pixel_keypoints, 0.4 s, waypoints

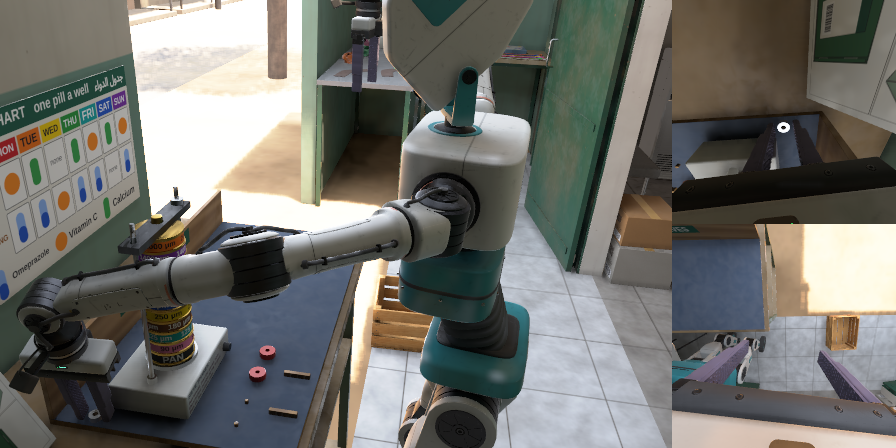R 76 -378 1539, -3 90 43, 33 -39 86, 128. L -403 312 966, -1 77 64, -100 -7 6, 33. Base. Camera 1596, 3 -90 -43

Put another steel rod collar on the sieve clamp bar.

L240712499253776499266778501
